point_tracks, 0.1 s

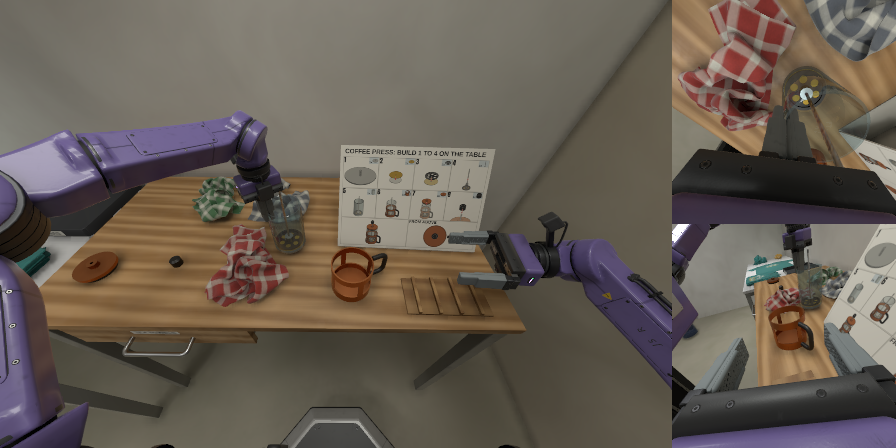R 257 68 466, -97 0 25, 18 -69 70, 94. L -180 -25 591, 0 71 71, 82 -40 41, 5. Base. Head 0 45. Camera 1403, 0 -71 -71
0: (526.9, 258.1, 0.436)
1: (465.0, 279.7, 0.426)
2: (453.5, 235.7, 0.505)
10: (255.5, 174.2, 0.506)
11: (271.2, 211.7, 0.596)
12: (262.3, 215.3, 0.586)
base: (0.000, 0.000, 0.000)
head: (0.001, 0.787)

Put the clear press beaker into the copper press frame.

0: (527.0, 258.2, 0.436)
1: (465.0, 279.9, 0.426)
2: (453.6, 235.8, 0.505)
10: (253.6, 169.0, 0.494)
11: (269.3, 208.2, 0.583)
12: (261.8, 211.2, 0.575)
head: (0.003, 0.786)
